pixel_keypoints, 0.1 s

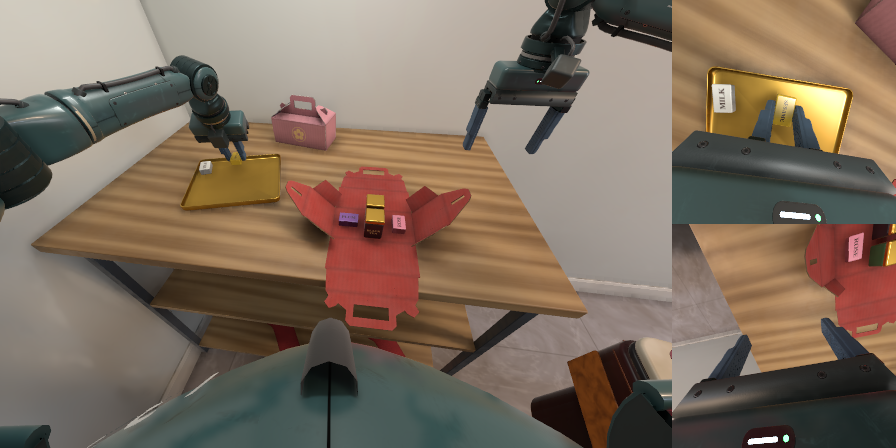R 294 -143 435, 1 69 72, -99 -9 10, 98. L -260 -178 631, -3 40 92, 100 -6 5, 26. Base. Head -1 46. Camera 1176, 0 -69 -72

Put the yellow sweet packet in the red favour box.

R702263500 L376311438403374451388376446 E500500
